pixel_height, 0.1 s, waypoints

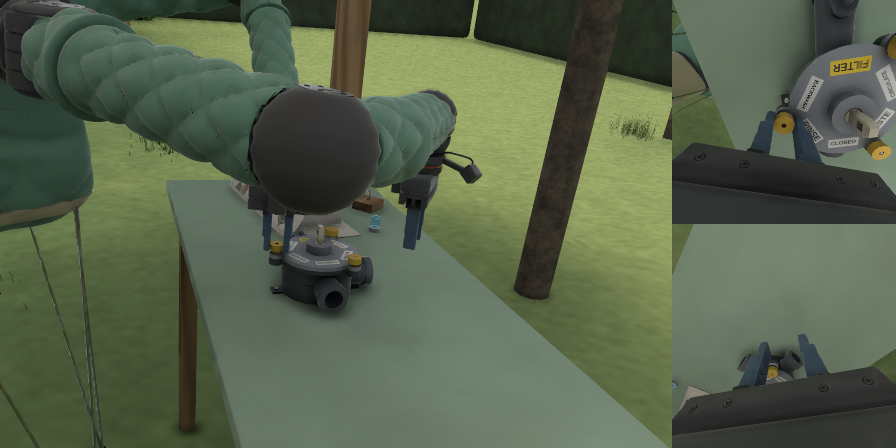R 170 413 1044, 0 100 0, -29 0 -96, 40. L -68 494 1152, 0 100 1, 100 0 -6, 26. Base. Camera 596, 3 36 93, 100 -9 0

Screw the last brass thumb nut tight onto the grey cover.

R411236182500498501500 L276244101500555501474 B500500500
